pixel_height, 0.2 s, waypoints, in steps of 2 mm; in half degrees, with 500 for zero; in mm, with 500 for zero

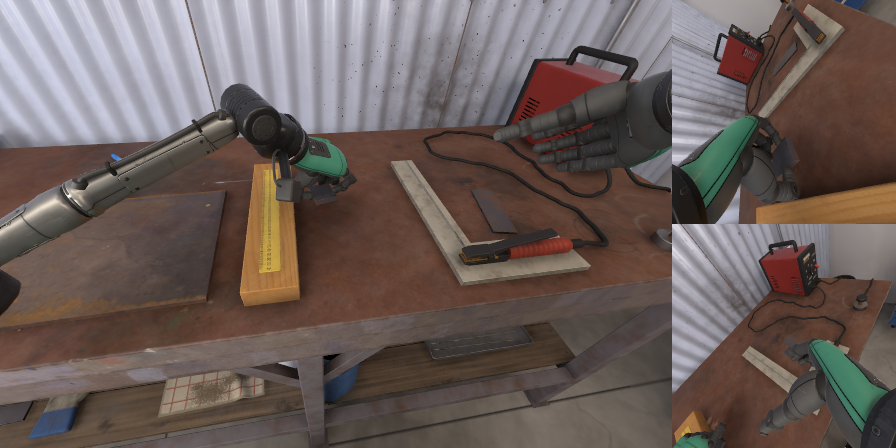R 239 145 326, -57 60 56, 80 28 53, 96, tips 15 -12 123, 21 106 124, 4 106 125, -13 107 122, -28 104 102. L -19 314 426, -11 93 34, -93 2 -36, 22, tips 17 -21 107, 17 -71 108, 6 -45 63, -10 -43 56, -22 -41 51. Camera 1295, 1 67 74, 100 -2 0

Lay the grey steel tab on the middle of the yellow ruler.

R525136575500500500500 L293195488500515500485t500491497i501510496m500500500r500501500l501501501
